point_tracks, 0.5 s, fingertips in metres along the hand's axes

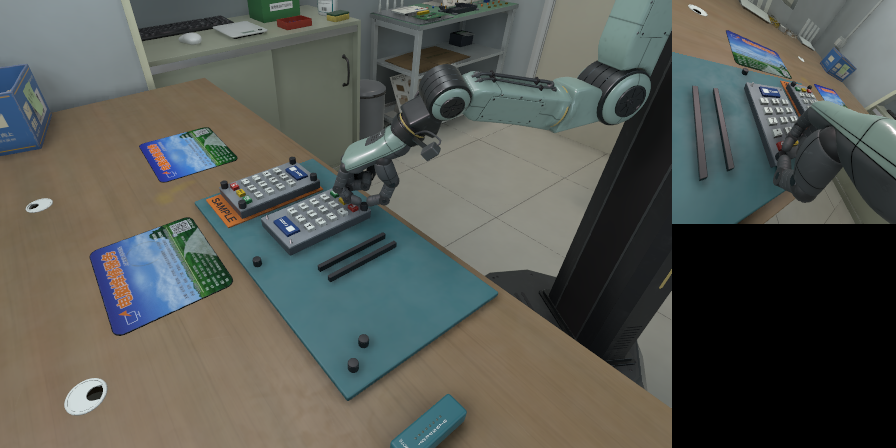R 55 -39 824, 1 78 62, -98 -12 17, 0, tips 21 42 129, 24 69 130, 8 53 81, -14 50 72. Base. Camera 522, -2 -78 -62
0: (365.0, 150.2, 0.749)
1: (367.7, 204.3, 0.822)
2: (357.8, 203.2, 0.826)
3 thumb: (0.021, 0.042, 0.129)
4 index: (0.024, 0.069, 0.130)
5 middle: (0.008, 0.053, 0.081)
6 ring: (-0.014, 0.050, 0.072)
base: (0.000, 0.000, 0.000)

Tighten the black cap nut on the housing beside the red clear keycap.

0: (365.0, 150.8, 0.749)
1: (367.2, 206.7, 0.818)
2: (360.2, 202.1, 0.830)
3 thumb: (0.025, 0.055, 0.122)
4 index: (0.026, 0.059, 0.125)
5 middle: (0.008, 0.054, 0.078)
6 ring: (-0.014, 0.050, 0.070)
